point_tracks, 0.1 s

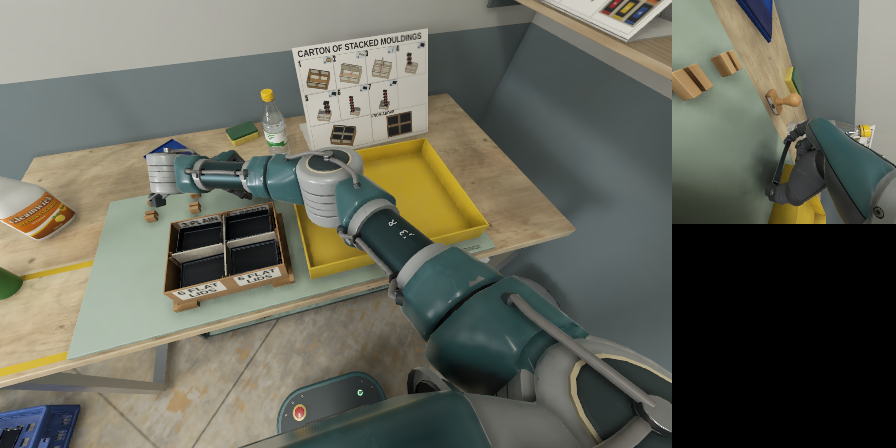R -241 -106 697, 55 34 76, -26 -80 54, 43, tips 15 8 124, 15 88 125, 6 45 63, -10 43 56, -22 42 51. Base. Camera 578, 0 -56 -83
0: (203.3, 160.4, 0.605)
1: (246.1, 192.3, 0.680)
2: (244.4, 175.4, 0.714)
3: (0.015, 0.008, 0.124)
4: (0.015, 0.088, 0.125)
5: (0.006, 0.045, 0.063)
6: (-0.010, 0.043, 0.056)
7: (-0.022, 0.042, 0.051)
base: (0.000, 0.000, 0.000)

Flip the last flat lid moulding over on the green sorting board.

0: (210.9, 162.3, 0.615)
1: (245.7, 195.5, 0.700)
2: (244.4, 182.9, 0.726)
3: (0.015, 0.022, 0.124)
4: (0.016, 0.074, 0.125)
7: (-0.021, 0.041, 0.052)
